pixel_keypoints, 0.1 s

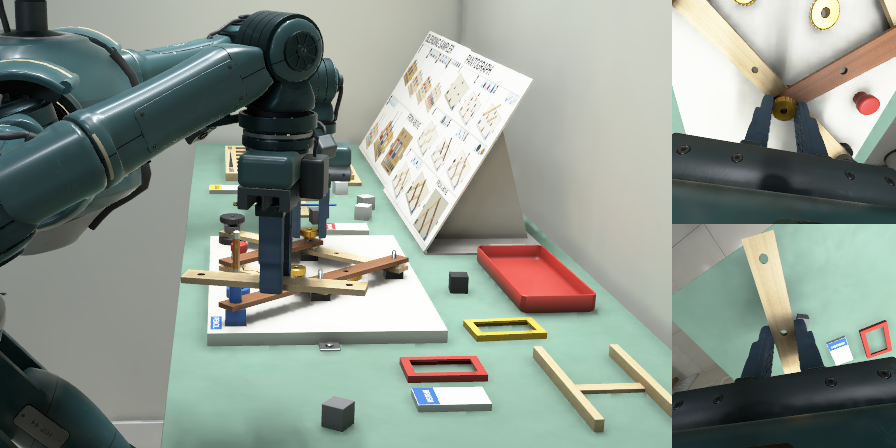R -56 47 1033, -3 97 24, 16 -23 96, 24. L -37 6 1579, -2 97 25, -100 -2 -2, 25. Base. Camera 442, 2 -97 -25

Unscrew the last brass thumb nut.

R441384500435584503443566497 L474380500454504503491508497 B500500500
